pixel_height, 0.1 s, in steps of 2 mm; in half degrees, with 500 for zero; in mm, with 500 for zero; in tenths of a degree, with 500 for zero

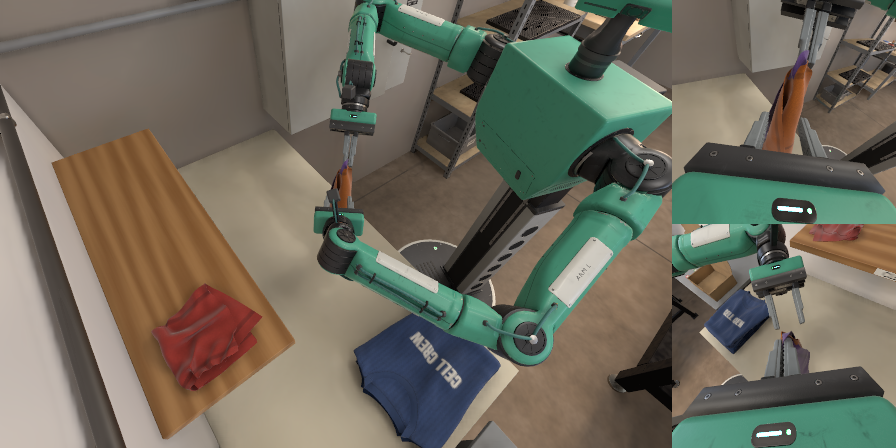R 59 555 594, -8 67 -74, -99 0 11, 3. L 39 619 516, 3 37 93, 100 0 -3, 44. Base. Camera 1776, 4 81 58, 100 -5 0

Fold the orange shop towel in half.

R347161610500500500498 L338200579 B500500500
